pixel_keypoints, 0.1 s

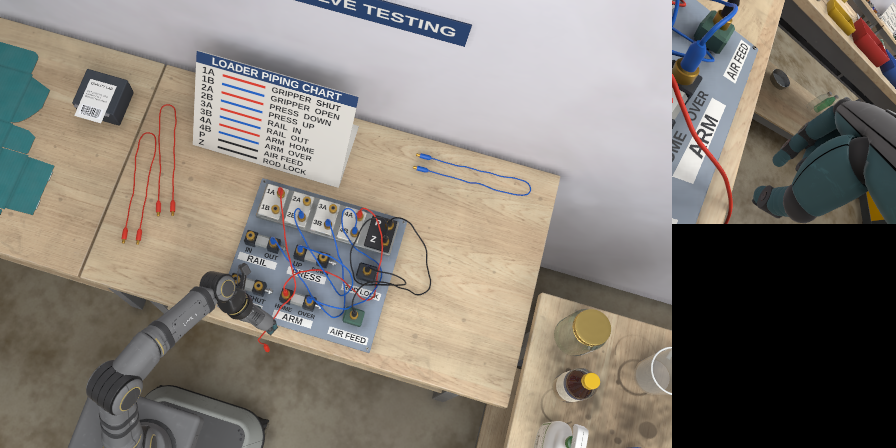R -174 244 1877, -1 28 96, 81 57 -16, 12, tips 13 22 104, 13 56 105, 5 37 62. Base. Camera 1957, 2 -29 -96

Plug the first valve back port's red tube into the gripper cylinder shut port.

R426638518425645516435656516t500500500i500500500m500500500 B500500500
